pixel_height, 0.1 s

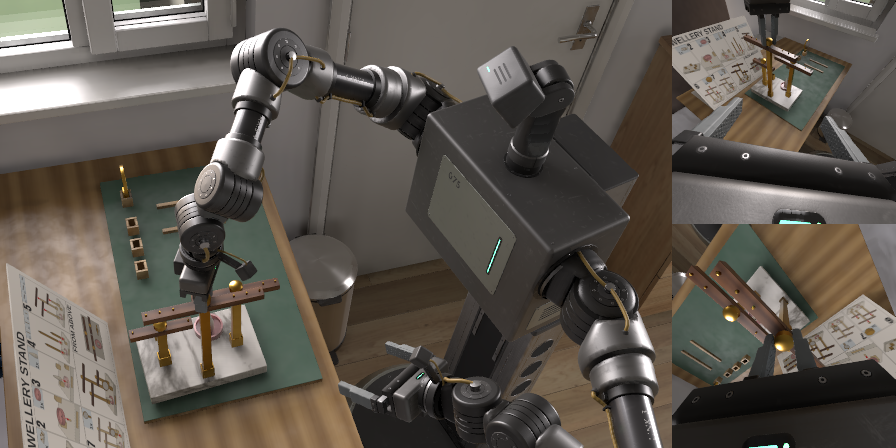R -127 1198 827, 0 100 0, -17 0 -99, 25. L 160 1146 670, -69 46 56, 67 13 73, 110. Base. Camera 1503, 7 76 65, 100 -9 0

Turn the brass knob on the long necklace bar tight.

R203297306500523500490 L369368357 B500500500
